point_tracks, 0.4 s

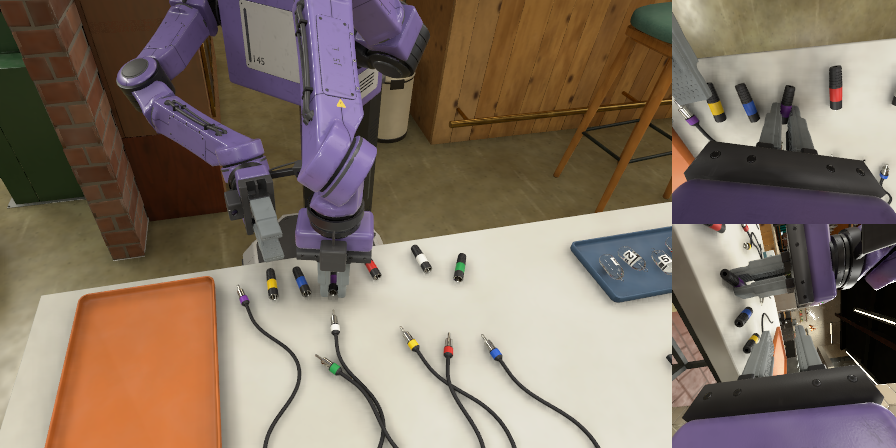R -91 26 657, 33 64 -69, 2 -73 -68, 32. L -3 86 664, -2 73 68, 100 5 -3, 13. Camera 524, 1 -74 -67
0: (252.5, 190.3, 0.740)
1: (271.8, 254.1, 0.675)
2: (268.8, 227.7, 0.639)
10: (334.2, 221.2, 0.582)
11: (344.3, 284.3, 0.663)
12: (321.0, 283.0, 0.664)

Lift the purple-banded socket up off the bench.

10: (335.0, 213.0, 0.572)
11: (340.5, 277.6, 0.653)
12: (325.9, 277.1, 0.653)
